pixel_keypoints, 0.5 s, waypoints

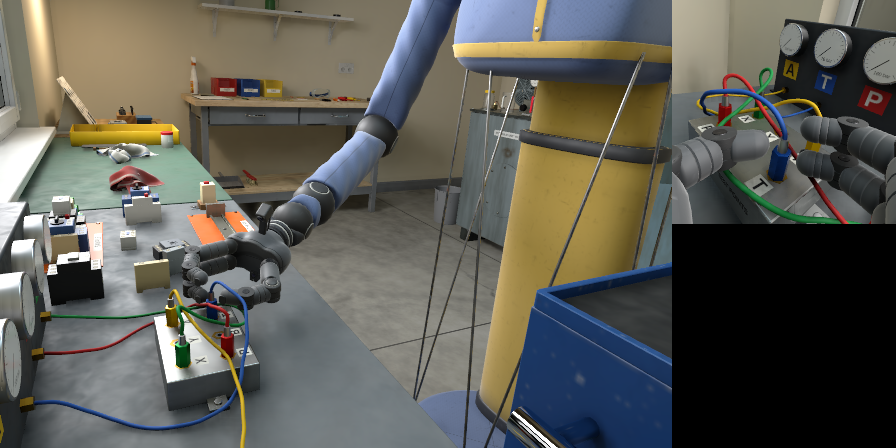R -177 100 669, -36 39 -85, -92 -26 28, 22, tips 0 -23 158, 15 22 159, -15 21 160. Camera 391, 5 -95 -31

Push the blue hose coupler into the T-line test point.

R428533545410597548370576557t500487502i500514503m500515502
